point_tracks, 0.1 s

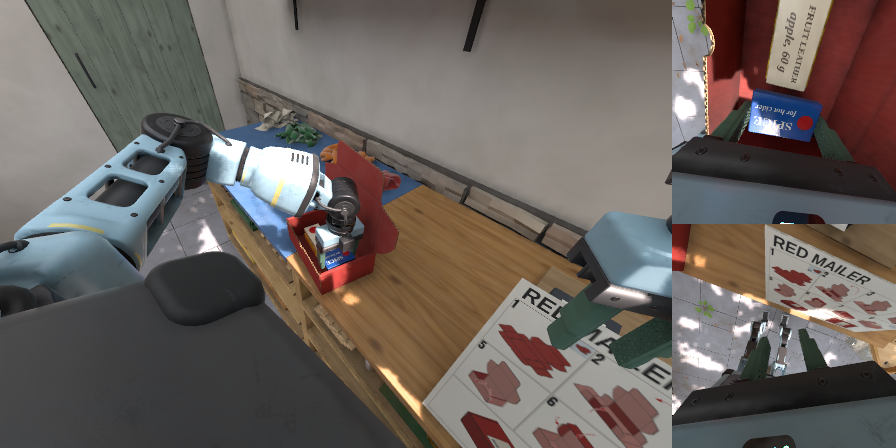R 232 106 226, -1 75 67, 95 21 -22, 40. L 4 90 689, -5 70 71, 88 -30 36, 84. Base. Head 43 41. Camera 576, 0 -75 -66
0: (738.3, 250.5, 0.146)
1: (555.6, 330.7, 0.233)
2: (635.3, 352.0, 0.219)
10: (339.3, 225.8, 0.604)
11: (352.8, 249.7, 0.708)
12: (319.2, 262.9, 0.671)
base: (0.000, 0.000, 0.000)
head: (0.749, 0.722)

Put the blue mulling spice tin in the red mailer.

0: (738.1, 250.7, 0.146)
1: (555.4, 330.8, 0.233)
2: (635.1, 352.2, 0.219)
10: (339.0, 233.5, 0.619)
11: (350.9, 256.3, 0.722)
12: (321.2, 268.4, 0.689)
